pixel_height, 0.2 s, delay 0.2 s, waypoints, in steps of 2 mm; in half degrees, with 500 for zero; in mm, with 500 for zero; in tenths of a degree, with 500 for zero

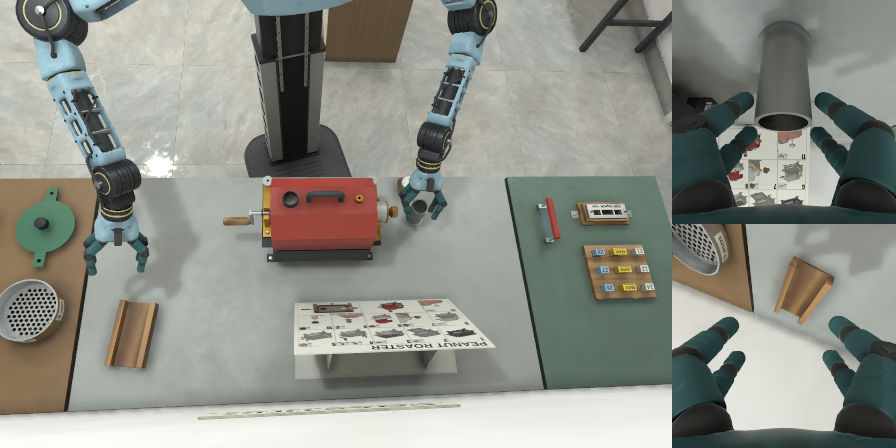R -415 1004 267, -20 80 -57, 91 36 18, 79, tips 18 -48 131, 19 47 131, -19 47 131, -19 -47 131. L 319 1127 462, 2 82 -57, 100 1 4, 53, tips 19 35 131, 19 -34 131, -19 -35 131, -19 35 131. Base. Camera 2026, 7 93 35, 100 -8 0

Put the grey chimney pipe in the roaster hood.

R116262511500499501499t500500499i500500500m500501499r500500500 L419211450500500499473t500488499i500513499m500513499r500487499 B500500500
